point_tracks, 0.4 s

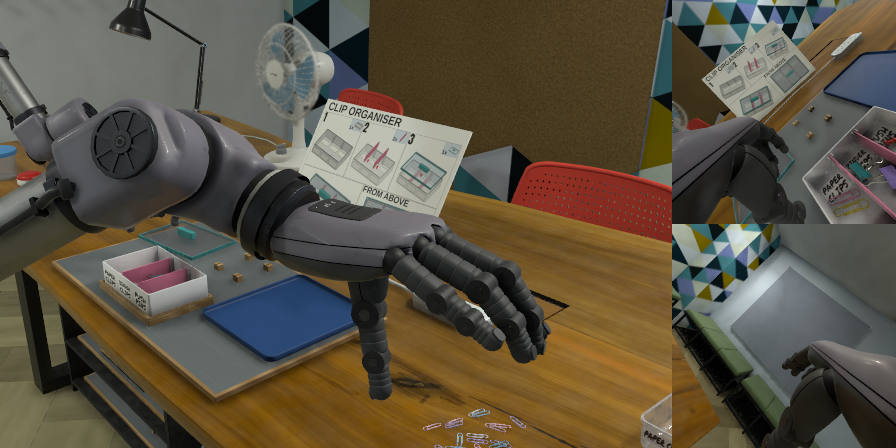R 76 89 465, 45 89 -1, 78 -40 -49, 96, tips 15 -12 123, 26 105 124, 5 106 125, -16 106 122, -40 102 103. L -347 -4 1303, 0 93 36, -85 19 -49, 47, tips 15 -9 124, 24 -90 126, 5 -53 107, -11 -40 66, -27 -37 59. Base. Camera 589, 0 -93 -37
0: (368.1, 196.5, 0.467)
1: (379.0, 381.9, 0.494)
2: (528.5, 328.8, 0.437)
3: (0.015, -0.012, 0.123)
4: (0.026, 0.105, 0.124)
5: (0.005, 0.106, 0.125)
6: (-0.016, 0.106, 0.122)
7: (-0.040, 0.102, 0.103)
10: (143.2, 158.7, 1.260)
11: (131.7, 224.1, 1.287)
12: (166.8, 217.4, 1.320)
13: (0.015, -0.009, 0.124)
14: (0.024, -0.090, 0.126)
15: (0.005, -0.053, 0.107)
16: (-0.011, -0.040, 0.066)
17: (-0.027, -0.037, 0.059)
base: (0.000, 0.000, 0.000)

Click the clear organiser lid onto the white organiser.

0: (368.2, 196.5, 0.467)
1: (379.1, 381.9, 0.494)
2: (528.5, 328.8, 0.437)
10: (143.2, 158.7, 1.260)
11: (118.3, 226.6, 1.275)
12: (179.3, 215.0, 1.332)
13: (0.015, 0.013, 0.123)
14: (0.026, -0.105, 0.125)
15: (0.005, -0.106, 0.125)
17: (-0.027, -0.038, 0.059)
